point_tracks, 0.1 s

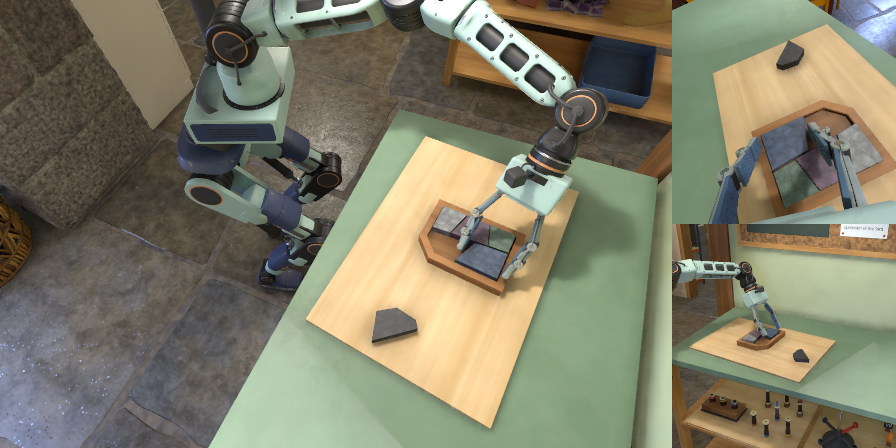R 281 56 740, -32 81 49, -74 -54 40, 81. Base. Camera 731, -7 -53 -85
0: (522.0, 198.7, 0.681)
1: (511.3, 268.7, 0.720)
2: (462.8, 237.9, 0.760)
base: (0.000, 0.000, 0.000)

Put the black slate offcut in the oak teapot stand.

0: (524.2, 192.9, 0.667)
1: (517.0, 266.7, 0.703)
2: (460.7, 231.9, 0.748)
